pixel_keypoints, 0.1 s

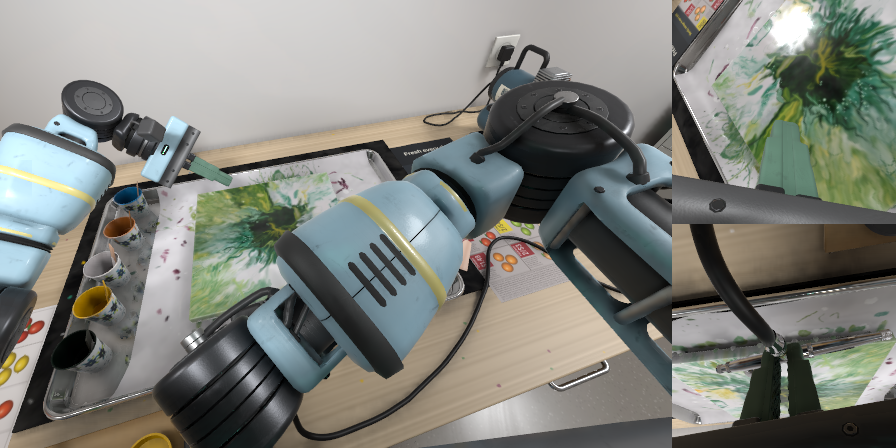R -91 147 390, -11 18 98, -94 30 -16, 8. L -215 -87 545, 73 39 56, -48 88 1, 0. Base. Head -6 49. Camera 1242, 0 -65 -76

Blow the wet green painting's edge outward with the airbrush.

R427634464435620466420626463 L321381500 E499500
